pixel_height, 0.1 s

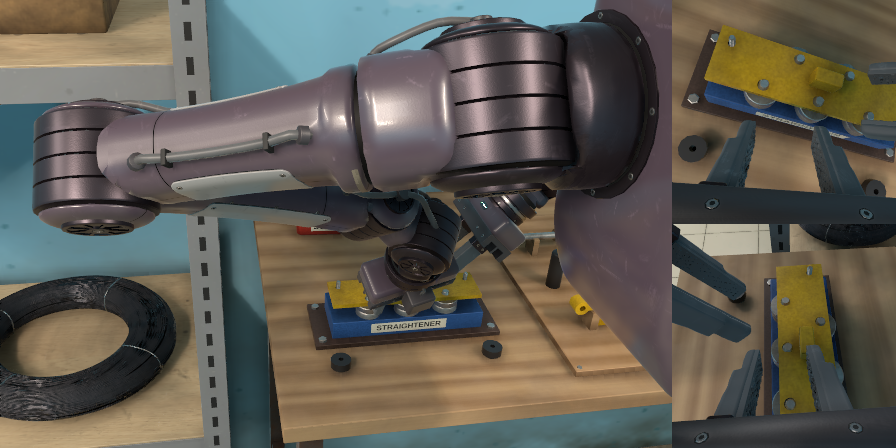R 154 544 842, -70 70 -11, -19 -3 98, 35. L 98 562 785, -5 81 58, 93 -17 31, 44. Base. Camera 656, 2 50 87, 100 -3 0

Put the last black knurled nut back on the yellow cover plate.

R460277109508494475511 L378303092487479487500 B500500500
